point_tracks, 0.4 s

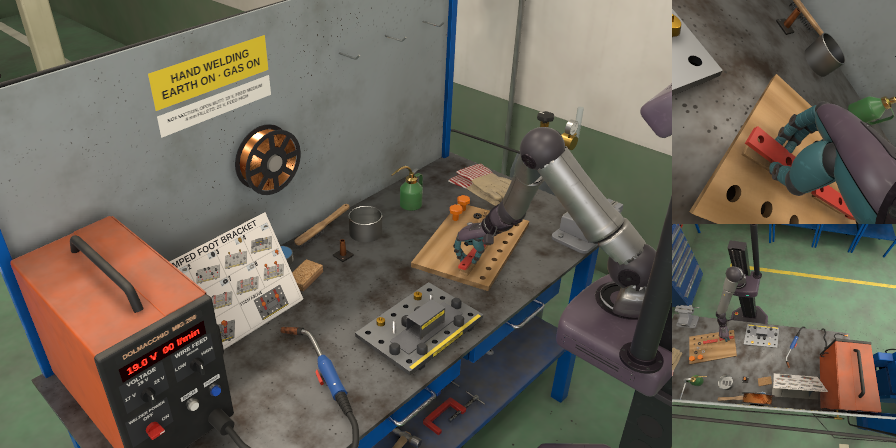R 398 103 2069, 9 78 62, -86 -26 44, 18, tips 15 31 124, 23 64 125, 5 63 125, -10 42 56, -22 42 51. Base. Camera 1332, -5 -82 -57
0: (469.1, 226.4, 1.995)
1: (473.8, 259.2, 2.061)
2: (461.9, 255.7, 2.078)
3: (0.015, 0.031, 0.124)
4: (0.023, 0.064, 0.125)
5: (0.005, 0.063, 0.125)
6: (-0.010, 0.042, 0.056)
7: (-0.022, 0.042, 0.051)
base: (0.000, 0.000, 0.000)

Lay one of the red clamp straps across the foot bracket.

0: (465.1, 213.2, 1.945)
1: (467.8, 247.0, 2.013)
2: (460.7, 244.3, 2.025)
3: (0.017, 0.062, 0.111)
4: (0.021, 0.046, 0.119)
5: (0.005, 0.047, 0.118)
6: (-0.010, 0.043, 0.055)
7: (-0.021, 0.041, 0.051)
